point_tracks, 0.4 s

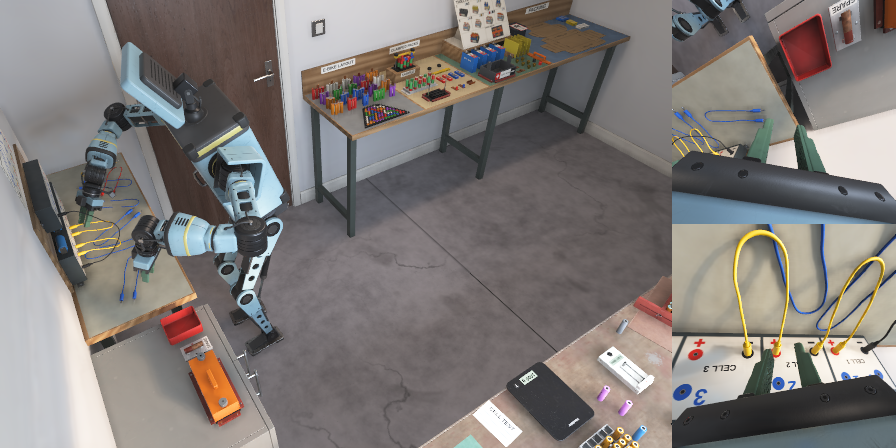R -1030 -6 2019, -32 92 21, 81 39 -43, 30. L -611 163 1605, -24 69 68, -11 68 -73, 30. Base. Camera 1432, -2 -73 -68
0: (89.7, 194.2, 1.993)
1: (79.7, 219.2, 2.029)
2: (86.9, 223.9, 2.008)
10: (146.6, 249.0, 1.524)
11: (144.2, 279.0, 1.587)
12: (150.2, 267.4, 1.624)
base: (0.000, 0.000, 0.000)

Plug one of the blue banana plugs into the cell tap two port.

0: (88.7, 189.2, 2.010)
1: (83.3, 217.9, 2.029)
2: (94.6, 218.8, 2.024)
10: (146.5, 249.0, 1.523)
11: (144.1, 279.0, 1.587)
12: (150.1, 267.4, 1.623)
